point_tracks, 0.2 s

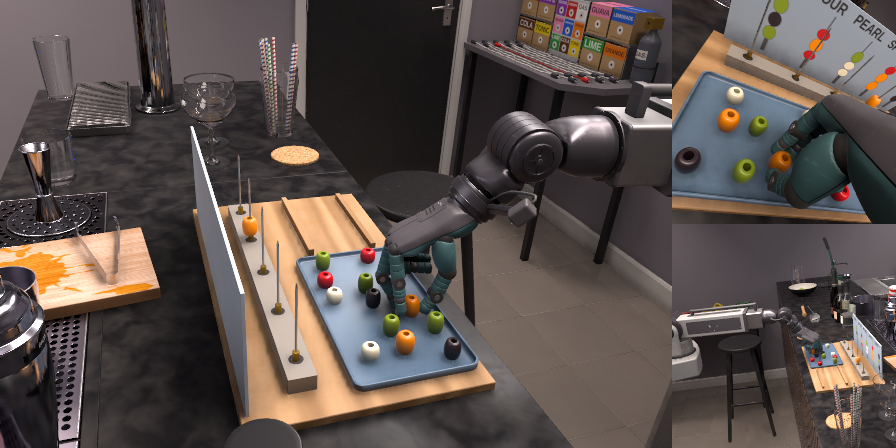R 95 98 754, -5 94 34, -100 -6 2, 15, tips 15 33 122, 24 62 123, 7 64 123, -9 31 78, -18 32 69. Base. Camera 471, 4 -88 -47
0: (420.9, 210.4, 0.713)
1: (425.6, 302.6, 0.753)
2: (397.2, 300.8, 0.754)
3: (0.015, 0.033, 0.122)
4: (0.024, 0.062, 0.123)
5: (0.007, 0.064, 0.123)
6: (-0.009, 0.031, 0.078)
7: (-0.018, 0.032, 0.069)
base: (0.000, 0.000, 0.000)

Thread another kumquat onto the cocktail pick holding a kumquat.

0: (420.7, 207.3, 0.713)
1: (419.4, 299.5, 0.753)
2: (403.0, 298.5, 0.753)
3: (0.015, 0.038, 0.120)
4: (0.023, 0.060, 0.123)
5: (0.006, 0.060, 0.122)
6: (-0.009, 0.030, 0.074)
7: (-0.017, 0.031, 0.066)
